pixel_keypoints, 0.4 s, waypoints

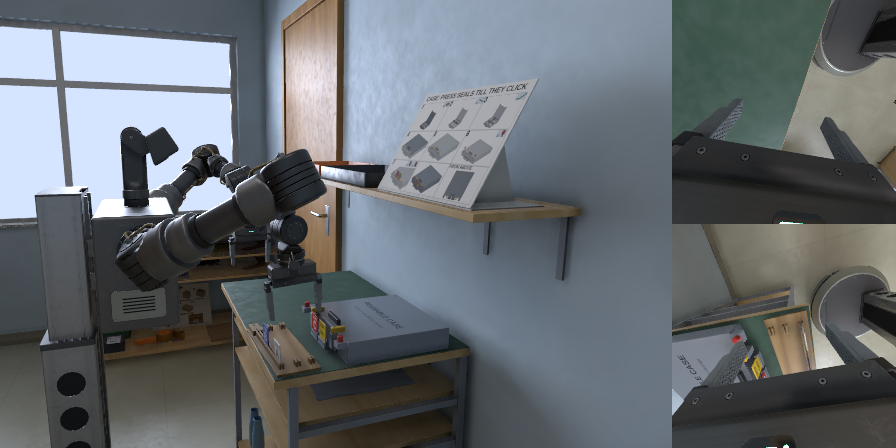R -100 214 1204, 6 98 20, -92 13 -36, 110. L -298 126 1699, -1 99 17, -92 6 -38, 110. Base. Camera 1381, 1 -99 -17

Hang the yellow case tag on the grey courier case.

done
